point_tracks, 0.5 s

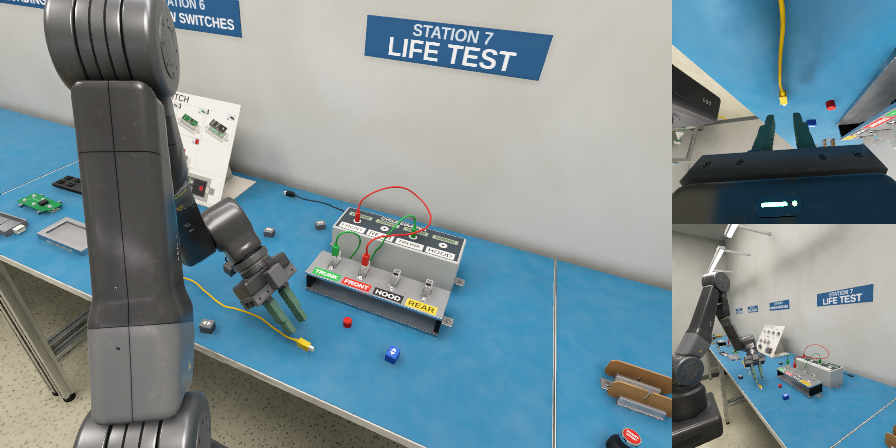R -78 183 758, 54 83 15, 52 -47 71, 26. Base. Camera 1498, 4 -82 -57
0: (257.1, 268.5, 0.740)
1: (286.1, 328.3, 0.742)
2: (300.6, 312.7, 0.775)
base: (0.000, 0.000, 0.000)

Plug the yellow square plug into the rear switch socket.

0: (261.5, 277.9, 0.749)
1: (290.0, 337.1, 0.751)
2: (304.2, 321.2, 0.783)
